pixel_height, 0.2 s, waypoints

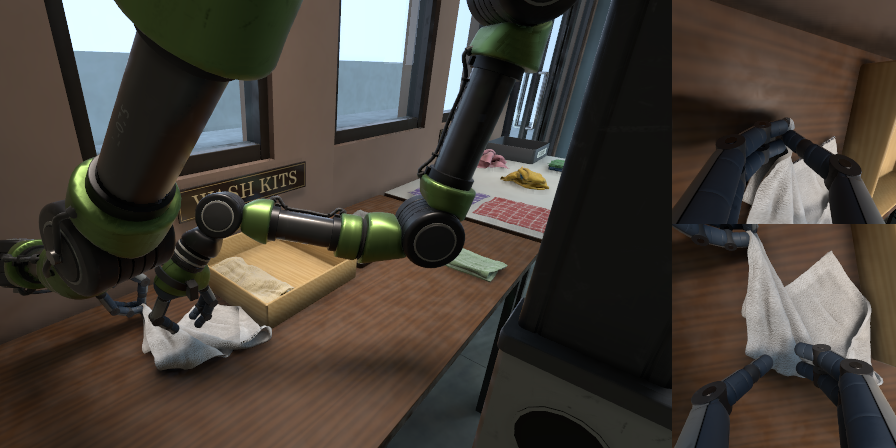R -263 459 559, -15 97 19, 74 -2 68, 24, tips 0 -21 146, 12 20 147, -12 20 147. L -410 500 662, 23 90 36, 61 -42 66, 0, tips 0 7 144, 12 -5 147, -12 -4 146. Base. Camera 546, 2 41 91, 100 -4 0

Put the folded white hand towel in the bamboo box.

R183322085500500500501t500501500i500500500m500499500 L136303046t500473483i500522487m500523487 B500500500
